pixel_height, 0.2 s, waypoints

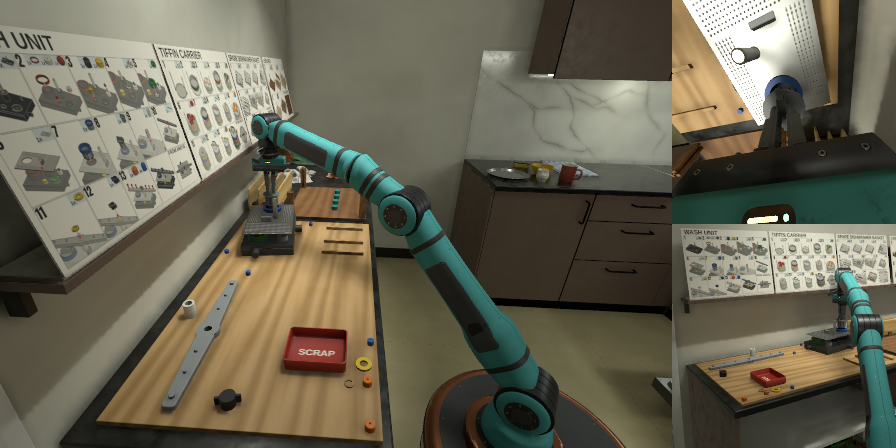R -228 405 1178, 0 100 0, -100 0 5, 9. Camera 579, 1 42 91, 100 -2 0

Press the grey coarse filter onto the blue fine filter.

R270192162500500500491
